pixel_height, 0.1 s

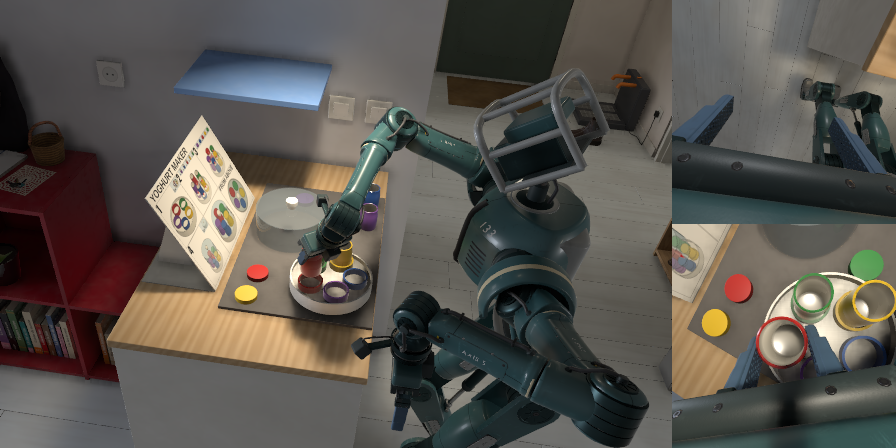R 12 928 1092, -28 87 42, 84 1 54, 48. L 181 888 669, 0 100 0, 13 0 99, 110. Base. Camera 1065, 4 60 80, 100 -7 0

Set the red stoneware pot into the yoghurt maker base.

R311258127500500500488 L398395177 B500500500
